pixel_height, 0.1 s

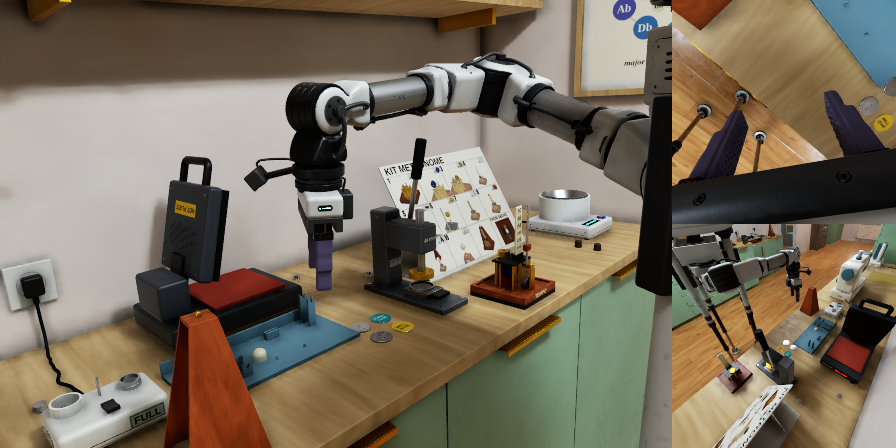R -40 241 701, -7 100 6, -17 -7 98, 69. Camera 446, -2 24 97, 100 7 0

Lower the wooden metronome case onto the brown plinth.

R281277210499485497500
